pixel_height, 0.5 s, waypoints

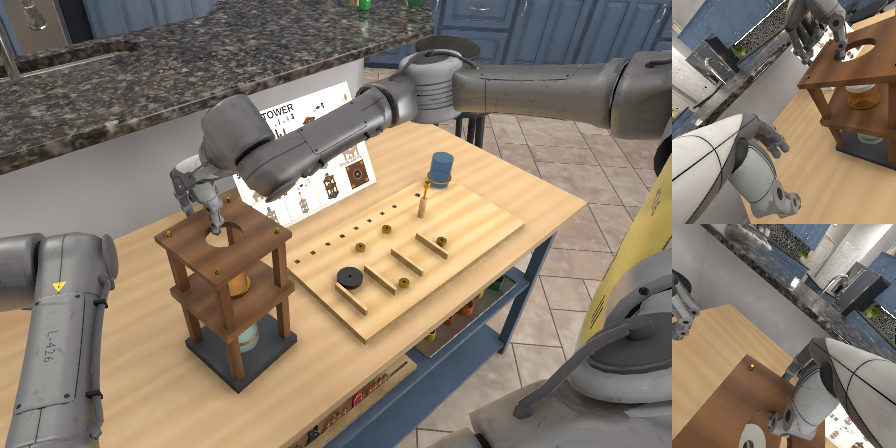R -217 532 626, 0 100 -2, -75 1 66, 31, tips 13 17 134, 17 80 136, 7 49 68, -11 47 60. L -347 574 450, 0 100 0, 28 0 -96, 60, tips 12 -13 134, 26 -89 135, 7 -89 135, -11 -44 71. Base. Camera 836, 2 65 76, 100 -2 0

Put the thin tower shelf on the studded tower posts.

R198208328500500500509t499495500i499509500m500499507r500498506 L091315262500500500501t500501500i500499500m500500500r500500500 B500500500
